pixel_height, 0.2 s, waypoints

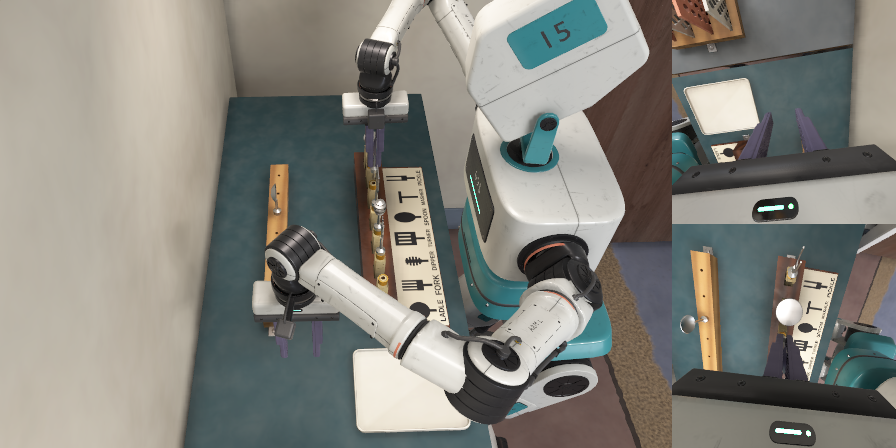R 84 923 995, 4 100 0, 100 -4 3, 5. L -59 927 534, 0 100 0, -100 0 -3, 43. Base. Camera 1106, 0 75 66, 100 0 0

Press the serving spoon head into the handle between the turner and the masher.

R373161178500499501495 L299347179 B500500500
